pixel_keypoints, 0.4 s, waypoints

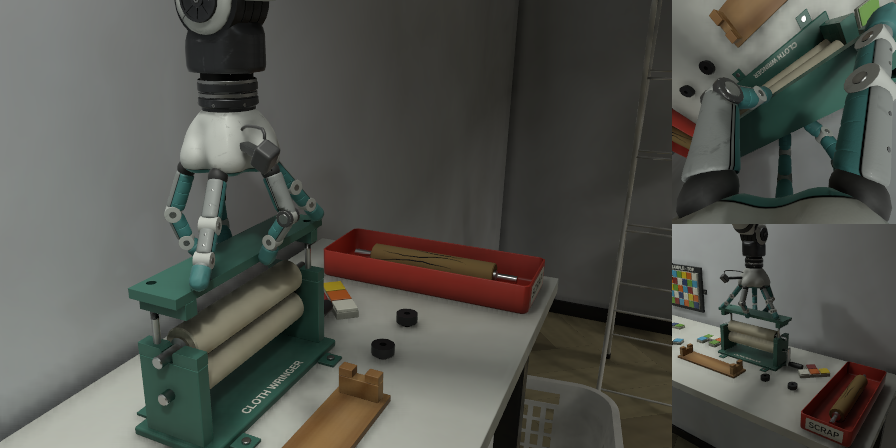R -106 25 686, 1 95 32, -89 -14 43, 56, tips 0 -36 146, 108 -35 134, 19 30 146, -20 30 146, -111 -37 131. Camera 409, 0 -95 -32

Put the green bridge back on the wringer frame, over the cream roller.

R394372501425543505378530496t500521492i504499496m493484494r506484494l500500500
